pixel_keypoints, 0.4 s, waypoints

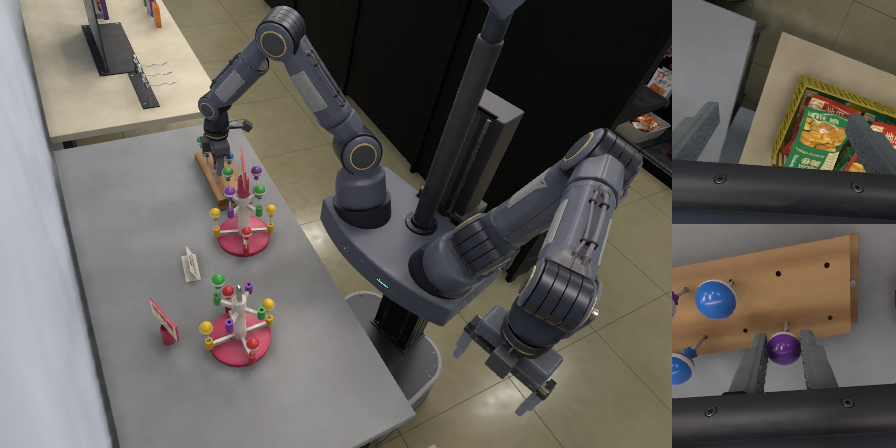R -351 -168 1450, -13 68 72, 39 70 -59, 27. L 240 239 753, -13 68 72, 67 59 -44, 110. Base. Camera 1068, 13 -68 -72

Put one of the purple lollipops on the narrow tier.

R378341451378387453382400455 L684669500688775500620684500 B500500500
